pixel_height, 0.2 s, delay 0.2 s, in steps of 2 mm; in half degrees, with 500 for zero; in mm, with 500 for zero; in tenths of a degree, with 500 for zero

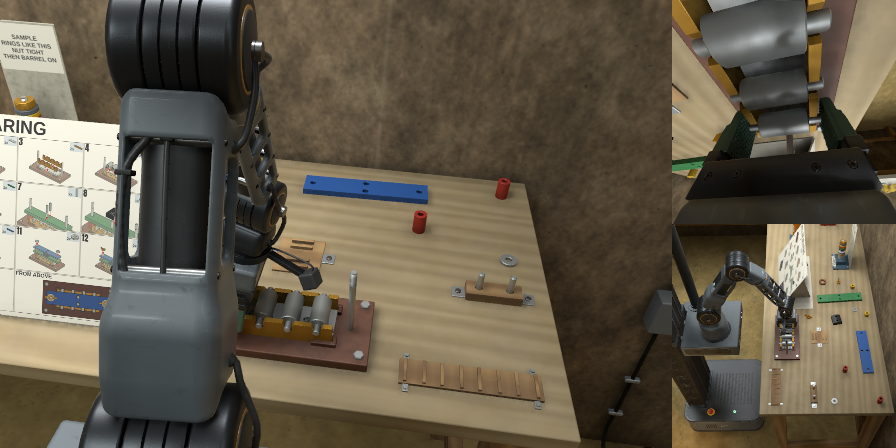R -125 624 636, -17 99 2, -13 0 -99, 80. Base. Camera 1522, 2 60 80, 100 -3 0

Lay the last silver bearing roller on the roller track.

R238302446500500500510 B500500500
